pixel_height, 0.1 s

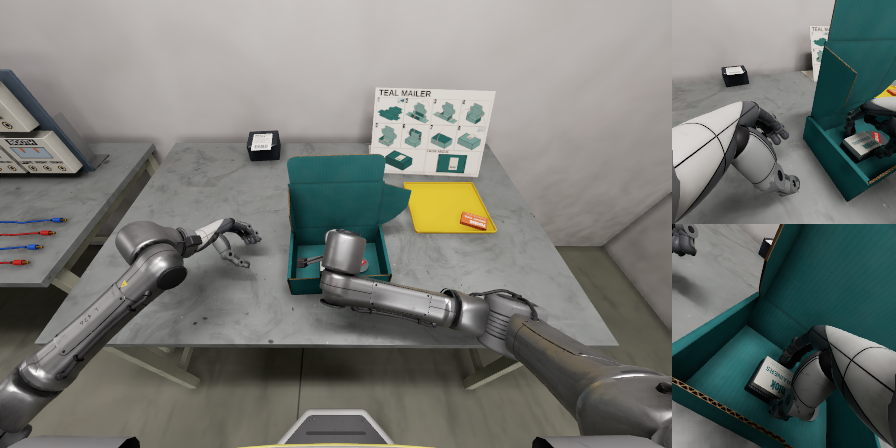R -6 627 405, 0 100 0, -5 0 100, 59, tips 12 13 134, 25 88 136, 7 88 135, -11 44 71. L -220 564 397, 57 82 -4, -6 0 -100, 60, tips 12 -13 134, 25 -89 136, 6 -89 135, -12 -89 131. Base. Head 0 49. Camera 669, 0 76 65, 100 0 0

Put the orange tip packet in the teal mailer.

R333252086500500500501t500500500i500500500m500500500r500500499 L249249105500500500501t500500500i500500500m500500500r500500499 B500500500 E500500
